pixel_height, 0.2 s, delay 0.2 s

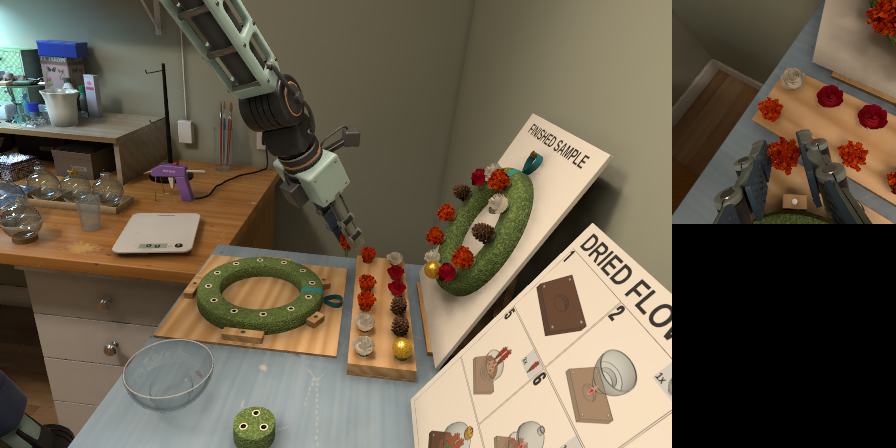R 42 331 720, 43 83 37, 65 0 -76, 28. Camera 410, 3 40 92, 100 -7 0

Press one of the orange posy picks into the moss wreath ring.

R290228083500500501489
